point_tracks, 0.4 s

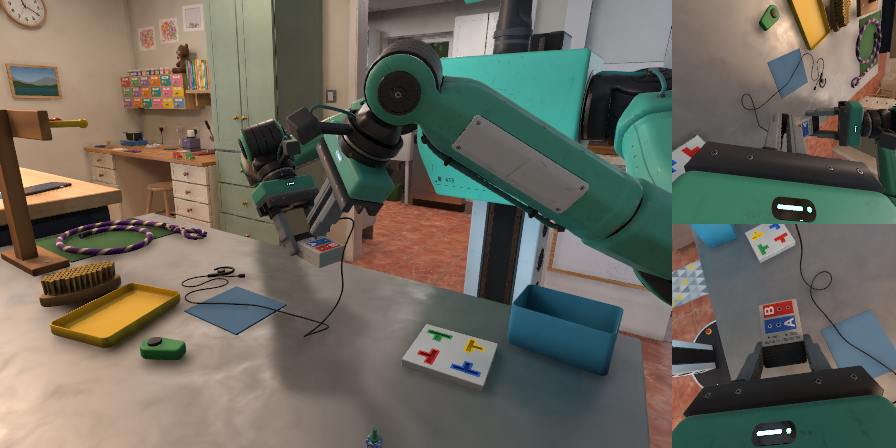R -50 34 709, 41 89 -19, -74 20 -64, 55. L -22 -3 528, -44 67 60, -28 -74 61, 9. Camera 318, 1 -96 -28
0: (280.5, 182.6, 0.732)
1: (322.6, 237.5, 0.733)
2: (289.4, 247.4, 0.685)
10: (361.5, 149.8, 0.455)
11: (315.1, 213.0, 0.536)
12: (320.8, 229.1, 0.519)

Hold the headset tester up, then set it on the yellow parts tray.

0: (250.2, 160.4, 0.676)
1: (280.1, 227.5, 0.663)
2: (240.4, 231.7, 0.640)
10: (317.8, 113.5, 0.523)
11: (272.4, 185.4, 0.570)
12: (274.7, 192.0, 0.553)
